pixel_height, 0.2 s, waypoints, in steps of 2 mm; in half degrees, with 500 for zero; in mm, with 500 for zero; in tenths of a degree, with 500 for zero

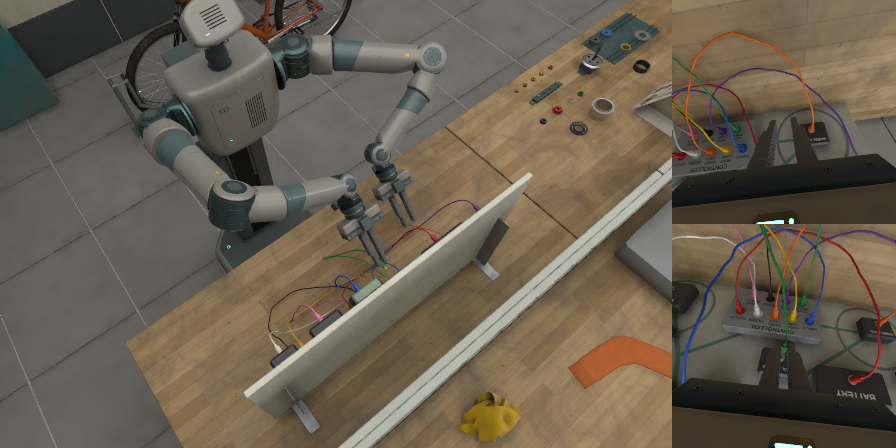R 99 1248 561, 43 71 -56, 79 1 62, 12. L 212 1366 763, 43 71 -56, 79 1 61, 26. Base. Camera 2341, -2 88 48, 100 3 0

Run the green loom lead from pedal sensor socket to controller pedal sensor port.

R385265545500500499488 L412216488500500500500 B500500500
